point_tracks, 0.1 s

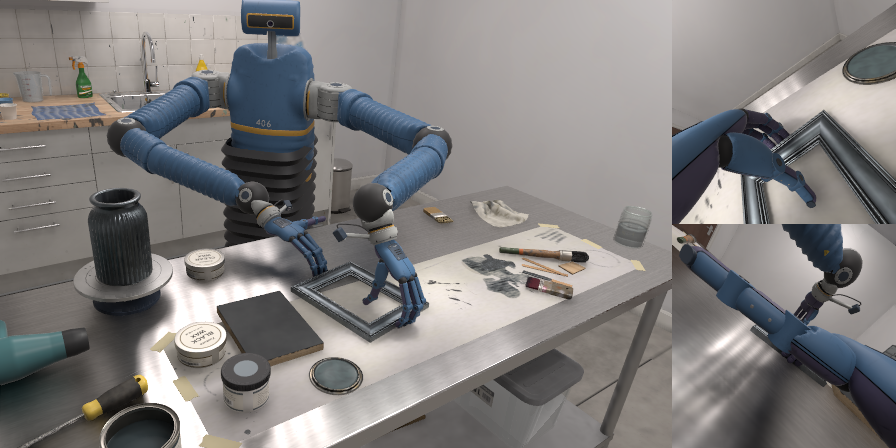R -78 117 1319, 31 93 20, 65 -6 -76, 77, tips 143 16 43, 23 109 143, 6 107 142, -11 110 138. L 103 187 1117, -18 91 38, -72 -38 58, 84, tips 15 6 142, 23 -92 142, 7 -92 143, -10 -93 138. Camera 647, 6 -91 -42
0: (289.2, 225.3, 1.295)
1: (293.7, 268.3, 1.356)
2: (316.4, 268.7, 1.282)
3: (0.143, 0.016, 0.043)
4: (0.023, 0.109, 0.143)
5: (0.006, 0.107, 0.142)
6: (-0.011, 0.110, 0.138)
10: (394.4, 260.2, 1.072)
11: (364.4, 297.7, 1.147)
12: (401.1, 320.4, 1.087)
13: (0.015, 0.006, 0.142)
14: (0.023, -0.092, 0.142)
15: (0.007, -0.092, 0.143)
16: (-0.010, -0.093, 0.138)

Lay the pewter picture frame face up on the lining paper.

0: (290.3, 226.0, 1.293)
1: (294.2, 269.0, 1.355)
2: (317.9, 269.4, 1.279)
4: (0.023, 0.111, 0.142)
5: (0.006, 0.111, 0.142)
6: (-0.011, 0.111, 0.137)
10: (392.8, 260.3, 1.075)
11: (365.0, 298.7, 1.147)
12: (396.6, 318.5, 1.095)
14: (0.023, -0.089, 0.143)
15: (0.006, -0.089, 0.142)
16: (-0.010, -0.089, 0.138)
